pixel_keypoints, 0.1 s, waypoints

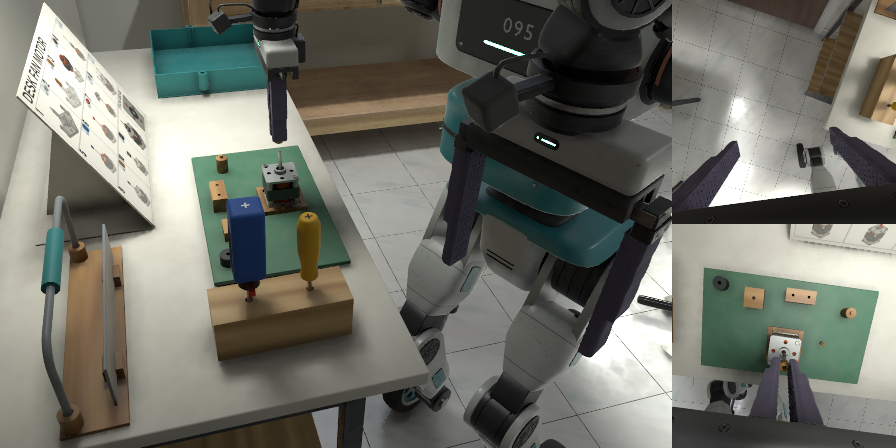R -97 -156 1020, -2 79 61, -26 -59 76, 12. L 155 55 512, -3 79 61, -66 -47 58, 128. Base. Camera 652, 3 -79 -61

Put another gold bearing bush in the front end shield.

R440277513443380516441372507 L716416500 B500500500
